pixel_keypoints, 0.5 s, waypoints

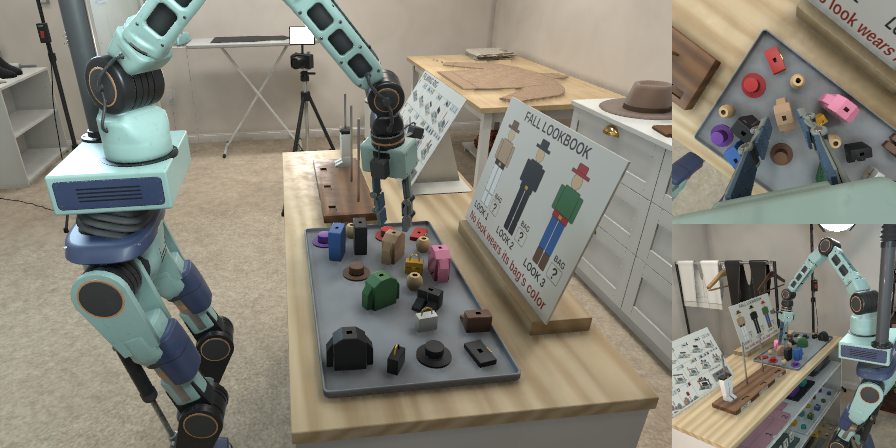R 123 -13 1088, 13 79 60, 85 23 -48, 46. Base. Camera 586, -2 -89 -45

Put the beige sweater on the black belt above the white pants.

R552436512543500512570511511 B500500500
